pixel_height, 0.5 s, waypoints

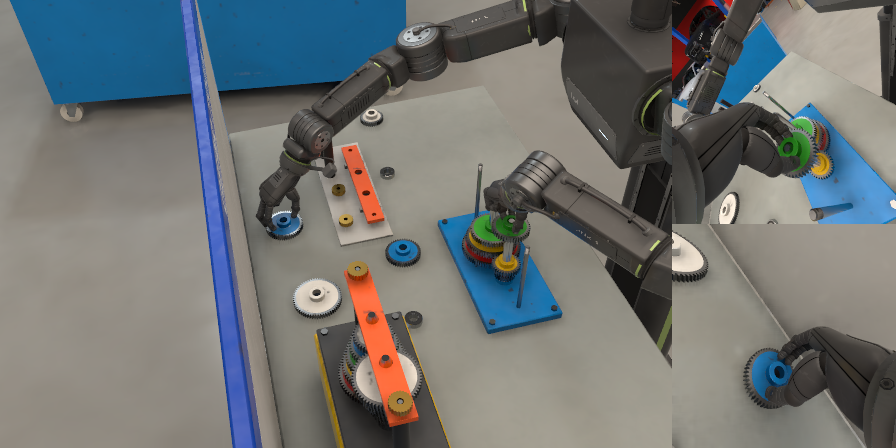R -193 1024 1078, 0 100 0, -85 0 -53, 40, tips 12 13 104, 20 65 105, 5 66 105, -8 34 56, -18 32 50. L 234 878 889, 3 100 1, 21 0 -98, 22, tips 13 -21 105, 20 -56 105, 5 -56 105, -9 -36 47, -18 -35 43. Base. Camera 1047, -6 70 72, 100 8 0

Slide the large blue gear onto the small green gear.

R282219020500500500500t500500500i500501500m500500500l500500500 L509236129516499468485t501482495i498509497m500508497r500500500l500500500 B500500500
